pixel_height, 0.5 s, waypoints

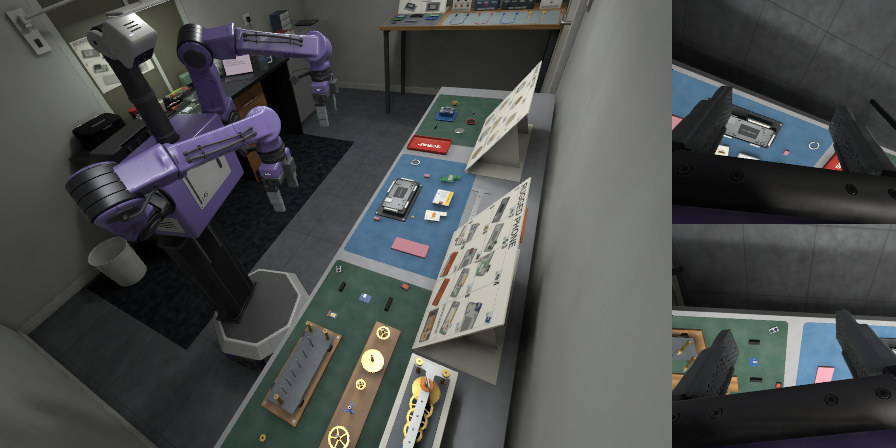R -216 541 663, 0 100 0, 25 0 97, 94. L -98 499 1007, 0 100 0, 24 0 97, 94. Base. Camera 801, -10 71 70, 99 14 0

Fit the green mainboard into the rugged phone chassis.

R286194259500500500500 L328115301500500500500 B581491373
